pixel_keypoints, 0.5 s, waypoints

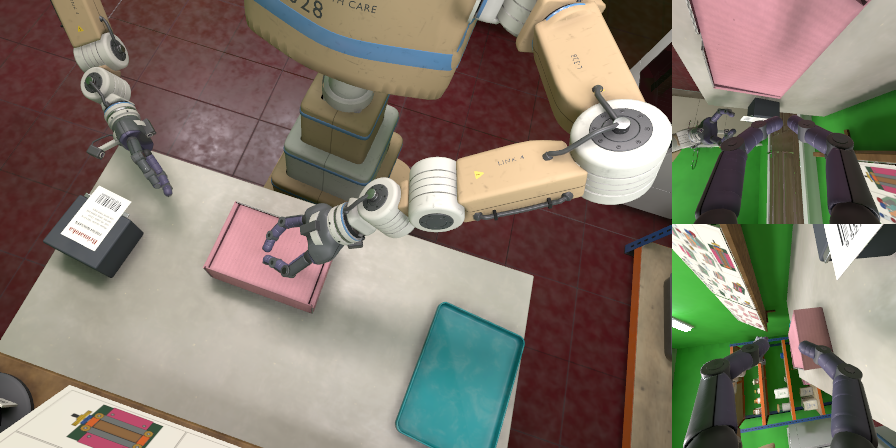R -329 -72 797, 53 83 -17, -1 20 98, 34, tips 0 -26 146, 0 25 146. L -111 47 710, -78 29 55, 10 93 -35, 4, tips 0 12 146, 0 -9 146. Base. Camera 854, 6 -36 -93

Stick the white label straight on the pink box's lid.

R267344550271415542286431545t500500500i500500500 L488510500434553499433528501t500501501i500497501 B500500500
